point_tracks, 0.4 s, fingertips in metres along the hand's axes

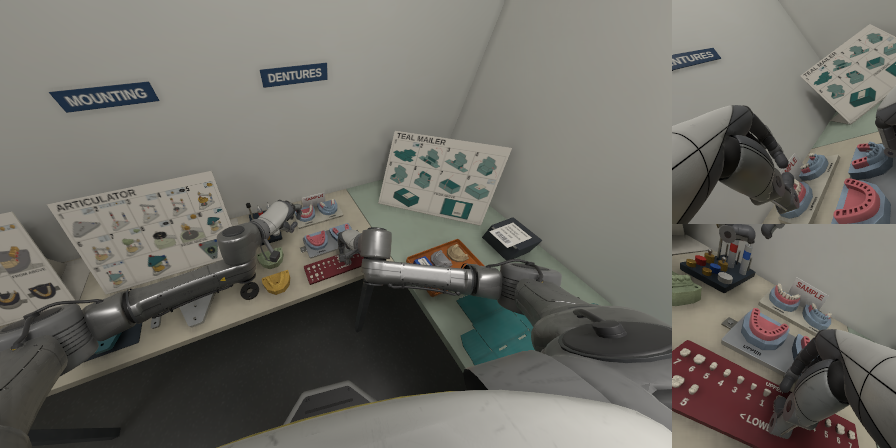R 26 113 789, -14 68 72, -32 -72 61, 1, tips 18 38 123, 19 63 124, 7 47 80, -11 43 71. L -128 -10 738, 27 17 95, -39 92 -5, 0, tips 18 -39 122, 19 -63 124, 7 -47 80, -11 -43 71. Base. Head -12 48. Camera 1527, 0 -66 -75
0: (348.5, 233.1, 0.702)
1: (343.3, 257.5, 0.782)
2: (341.3, 252.7, 0.795)
3 thumb: (0.018, 0.038, 0.123)
4 index: (0.019, 0.063, 0.124)
5 middle: (0.007, 0.047, 0.080)
6 ring: (-0.011, 0.043, 0.071)
10: (277.3, 211.9, 0.624)
11: (294.8, 222.6, 0.737)
12: (297.3, 217.1, 0.738)
13 thumb: (0.018, -0.039, 0.122)
14 index: (0.019, -0.063, 0.124)
15 middle: (0.007, -0.047, 0.080)
16 ring: (-0.011, -0.043, 0.071)
base: (0.000, 0.000, 0.000)
head: (-0.216, 0.843)

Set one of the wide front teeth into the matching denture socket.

0: (348.3, 234.7, 0.709)
1: (343.2, 258.7, 0.789)
2: (341.2, 253.9, 0.802)
3 thumb: (0.018, 0.039, 0.123)
5 middle: (0.007, 0.047, 0.081)
13 thumb: (0.017, -0.039, 0.123)
14 index: (0.018, -0.062, 0.124)
16 ring: (-0.011, -0.044, 0.072)
